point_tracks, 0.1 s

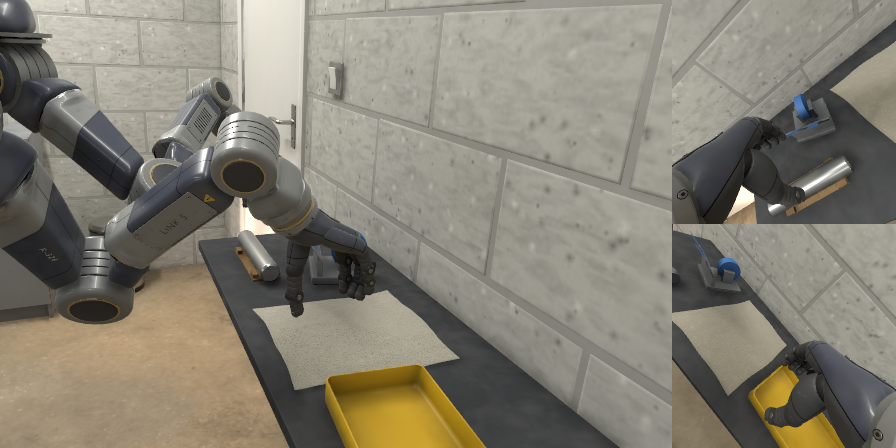R -17 94 694, -1 94 35, 75 -23 62, 68, tips 15 6 125, 21 89 126, 4 90 125, -12 88 122, -28 89 109. L -144 -51 1124, -5 95 32, -93 8 -36, 77, tips 15 -1 124, 21 -92 125, 4 -93 125, -12 -92 122, -28 -92 108. Base. Camera 483, 5 -95 -32
0: (321.8, 207.6, 0.652)
1: (294.9, 305.5, 0.667)
2: (346.8, 284.5, 0.721)
3: (0.015, 0.006, 0.125)
4: (0.021, 0.089, 0.126)
5: (0.004, 0.090, 0.125)
6: (-0.012, 0.088, 0.122)
7: (-0.028, 0.089, 0.109)
10: (267.4, 142.5, 1.085)
11: (244.4, 200.4, 1.106)
12: (289.1, 197.5, 1.141)
13: (0.015, -0.001, 0.124)
14: (0.021, -0.092, 0.125)
15: (0.004, -0.093, 0.125)
16: (-0.012, -0.092, 0.122)
17: (-0.028, -0.092, 0.108)
base: (0.000, 0.000, 0.000)

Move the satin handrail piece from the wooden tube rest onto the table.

0: (322.2, 207.7, 0.652)
1: (296.5, 304.8, 0.668)
2: (345.6, 285.1, 0.720)
3: (0.015, 0.008, 0.125)
4: (0.021, 0.086, 0.126)
5: (0.004, 0.086, 0.125)
6: (-0.012, 0.087, 0.122)
7: (-0.028, 0.088, 0.109)
10: (259.1, 157.2, 1.116)
11: (238.8, 213.1, 1.138)
12: (278.9, 210.1, 1.171)
13: (0.015, -0.006, 0.124)
14: (0.021, -0.087, 0.125)
15: (0.004, -0.088, 0.125)
16: (-0.012, -0.088, 0.122)
17: (-0.028, -0.090, 0.110)
